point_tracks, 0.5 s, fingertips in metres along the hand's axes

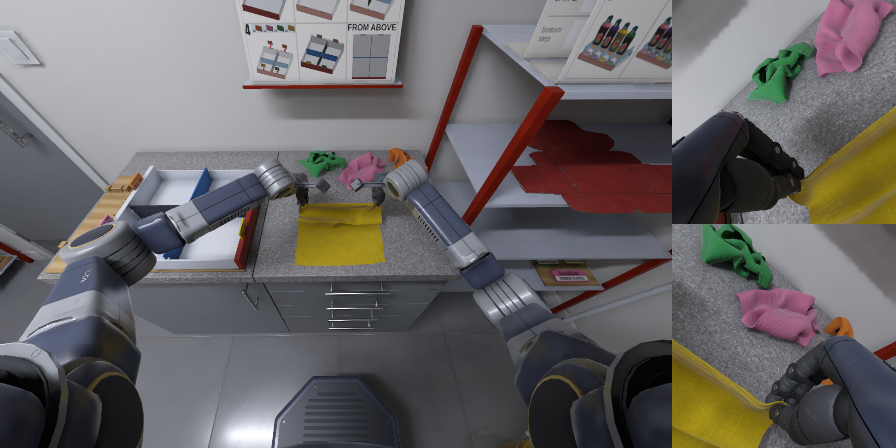R 129 -70 758, 0 56 83, -5 -83 56, 0, tips 15 42 124, 23 49 125, 5 49 124, -10 43 56, -22 42 51. L -104 -70 759, 0 56 83, -10 82 -56, 0, tips 18 -44 125, 26 -51 126, 6 -43 122, -10 -43 56, -22 -42 51. Base. Head 0 52. Camera 636, 0 -61 -79
0: (383.3, 171.6, 0.658)
1: (377.5, 202.7, 0.752)
2: (376.5, 197.7, 0.763)
3 thumb: (0.015, 0.042, 0.124)
4 index: (0.023, 0.049, 0.125)
5 middle: (0.005, 0.049, 0.124)
6 ring: (-0.010, 0.043, 0.056)
7 little: (-0.022, 0.042, 0.051)
10: (295.7, 171.7, 0.660)
11: (300.4, 202.9, 0.753)
12: (301.6, 197.9, 0.765)
13 thumb: (0.018, -0.044, 0.125)
14 index: (0.026, -0.051, 0.126)
15 middle: (0.006, -0.043, 0.122)
16 ring: (-0.010, -0.043, 0.056)
17 little: (-0.022, -0.042, 0.051)
base: (0.000, 0.000, 0.000)
head: (0.000, 0.908)

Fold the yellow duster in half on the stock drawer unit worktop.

0: (379.7, 170.1, 0.703)
1: (374.5, 198.9, 0.799)
2: (373.7, 194.1, 0.809)
3 thumb: (0.020, 0.076, 0.104)
4 index: (0.019, 0.034, 0.116)
5 middle: (0.005, 0.034, 0.114)
6 ring: (-0.010, 0.043, 0.055)
7 little: (-0.021, 0.042, 0.051)
10: (297.9, 170.3, 0.703)
11: (302.6, 199.1, 0.799)
12: (303.6, 194.3, 0.810)
13 thumb: (0.020, -0.082, 0.104)
14 index: (0.017, -0.030, 0.116)
15 middle: (0.004, -0.032, 0.115)
16 ring: (-0.011, -0.042, 0.056)
17 little: (-0.021, -0.042, 0.051)
